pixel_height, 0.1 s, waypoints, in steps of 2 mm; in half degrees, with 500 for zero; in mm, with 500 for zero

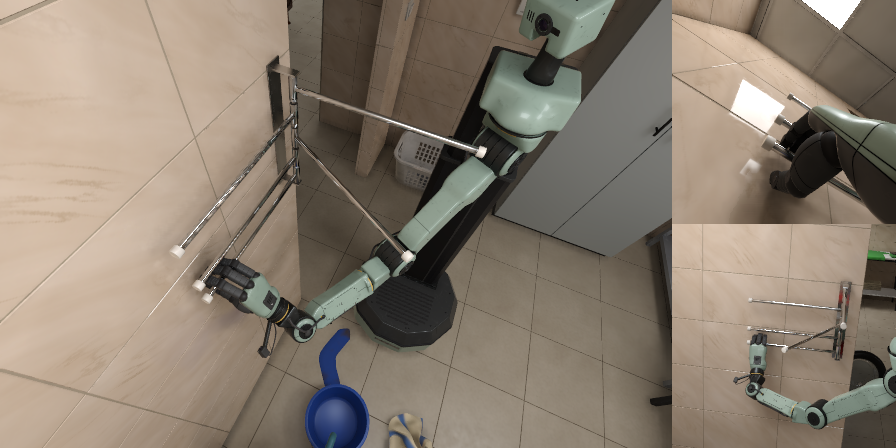R -240 731 330, -93 -14 33, 13 -99 -4, 30, tips 19 31 149, 27 81 150, 5 81 150, -16 82 145. Camera 1931, 6 82 57, 100 -7 0

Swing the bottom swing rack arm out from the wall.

R210280599500499500488t500506500i500492500m500494500r500493500
